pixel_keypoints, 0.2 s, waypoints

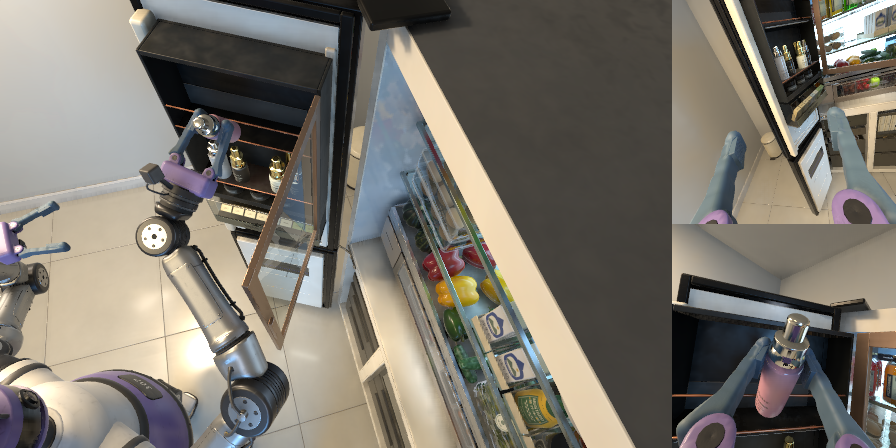R -211 -171 660, 40 -91 -1, 91 40 -4, 33. L -647 5 894, 88 -36 32, 46 82 -34, 100. Camera 862, 4 -46 -89

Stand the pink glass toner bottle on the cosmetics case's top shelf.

R349446499372346498383353500 L163531500
